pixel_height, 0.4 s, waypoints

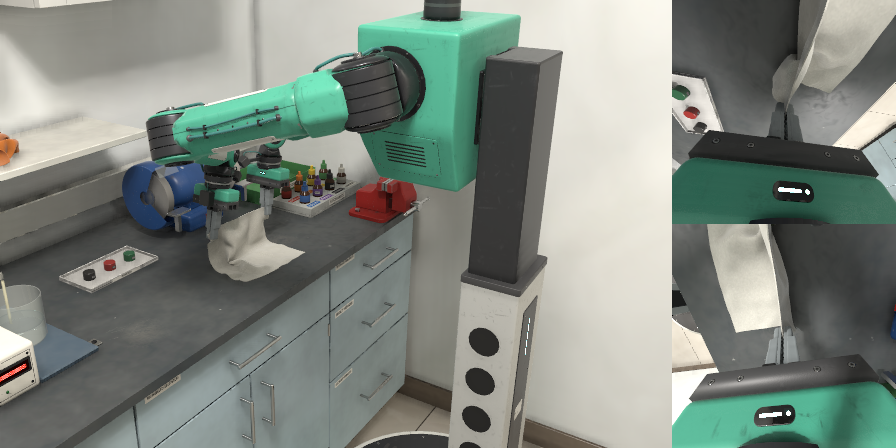R -186 729 1798, -8 99 -13, -85 0 53, 2. L -306 728 1630, -13 97 -20, 84 0 -54, 2. Base. Camera 832, 0 39 92, 100 -1 0

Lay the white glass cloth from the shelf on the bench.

R287225071500500500498 L232251072498500501498 B500500500
